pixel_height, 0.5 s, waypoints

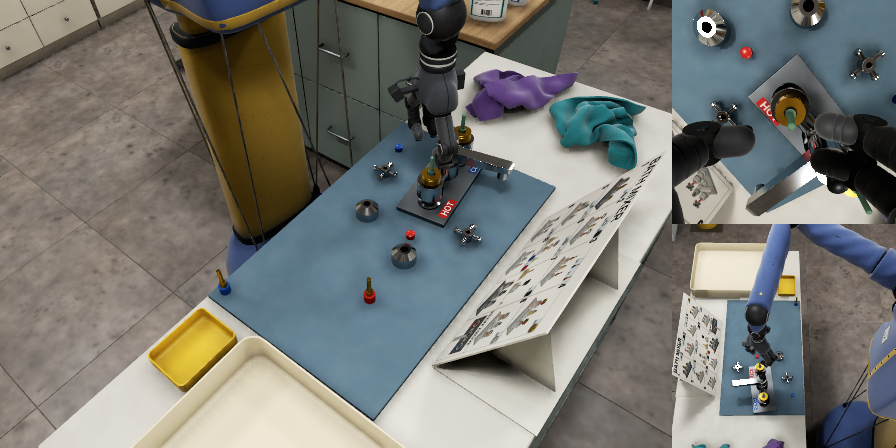R 131 703 818, 0 100 0, -24 0 97, 43, tips 0 -33 158, 15 32 160, -15 32 160. Camera 885, -5 74 67, 100 7 0

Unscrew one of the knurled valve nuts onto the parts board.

R432142181500504500501t500500500i500500500m500500500
